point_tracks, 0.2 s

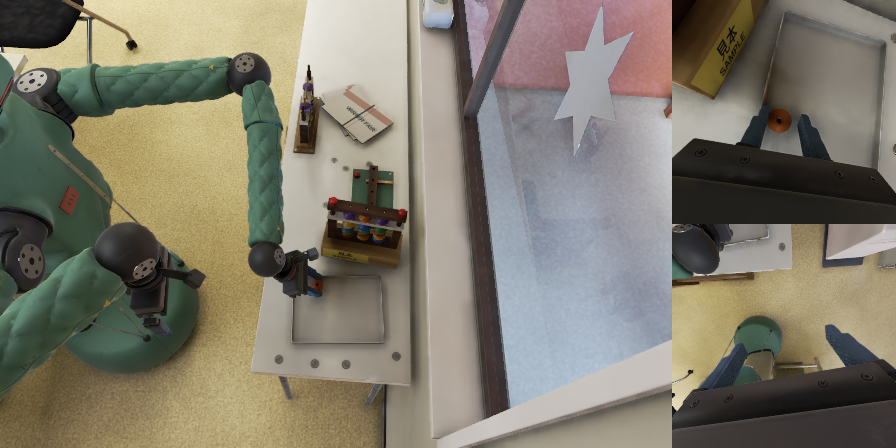R -314 144 872, -3 49 87, 10 87 -49, 110. L -52 167 1275, 55 40 73, 3 87 -49, 41. Base. Camera 1221, 3 -49 -87
0: (146.0, 274.4, 0.767)
1: (169.4, 268.0, 0.903)
2: (164.1, 334.1, 0.840)
10: (288.7, 269.8, 1.187)
11: (316.1, 294.7, 1.260)
12: (316.0, 273.7, 1.290)
base: (0.000, 0.000, 0.000)

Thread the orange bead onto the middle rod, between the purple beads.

0: (146.1, 274.2, 0.767)
1: (169.4, 267.9, 0.903)
2: (164.1, 333.9, 0.840)
10: (288.7, 271.0, 1.191)
11: (316.2, 295.7, 1.264)
12: (316.0, 274.7, 1.294)
